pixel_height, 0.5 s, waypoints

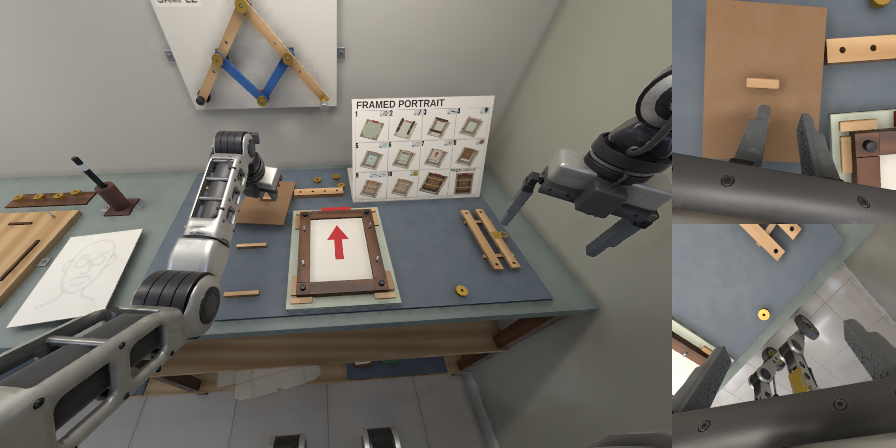R 342 297 251, 0 100 0, 85 0 -52, 110. L -187 440 503, 3 92 40, 97 6 -22, 28. Base. Head -3 48. Camera 525, 0 74 67, 100 0 0

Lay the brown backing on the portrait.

R548231228 L261190070500483493500
